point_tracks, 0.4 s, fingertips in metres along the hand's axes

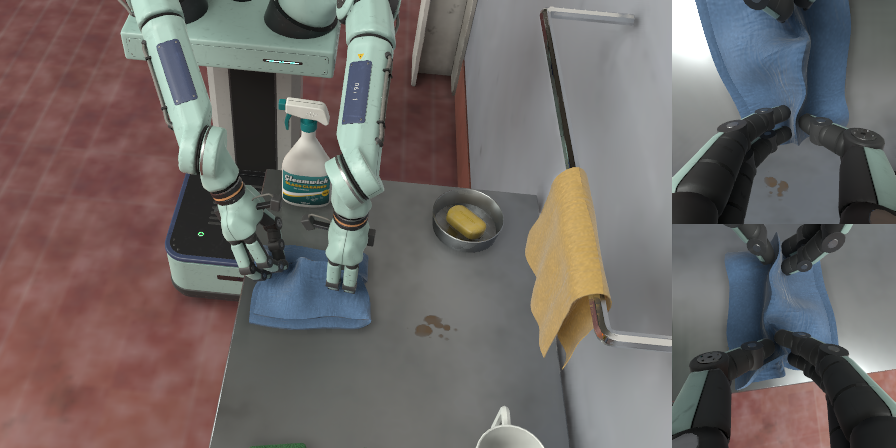R -118 76 1361, 38 72 58, -24 68 -69, 7, tips 0 -23 174, 15 -3 175, -15 16 176. L 16 105 1345, -5 65 76, 21 -74 64, 8, tips 0 31 176, 15 0 177, -15 0 177. Camera 2033, 5 -64 -77
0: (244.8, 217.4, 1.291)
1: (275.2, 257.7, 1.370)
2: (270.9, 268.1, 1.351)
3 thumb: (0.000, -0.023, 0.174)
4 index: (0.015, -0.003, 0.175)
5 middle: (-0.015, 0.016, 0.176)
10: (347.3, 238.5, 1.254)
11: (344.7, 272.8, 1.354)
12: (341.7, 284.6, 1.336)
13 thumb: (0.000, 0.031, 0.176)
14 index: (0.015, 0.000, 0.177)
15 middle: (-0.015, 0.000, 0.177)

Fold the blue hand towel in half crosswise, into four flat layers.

0: (244.3, 212.5, 1.279)
1: (274.3, 254.8, 1.356)
2: (271.2, 262.4, 1.343)
3 thumb: (0.000, -0.019, 0.174)
4 index: (0.015, -0.005, 0.175)
5 middle: (-0.015, 0.015, 0.176)
10: (347.9, 233.3, 1.243)
11: (344.8, 269.9, 1.341)
12: (342.7, 278.3, 1.328)
13 thumb: (0.000, 0.024, 0.174)
14 index: (0.015, 0.004, 0.175)
15 middle: (-0.015, 0.005, 0.175)
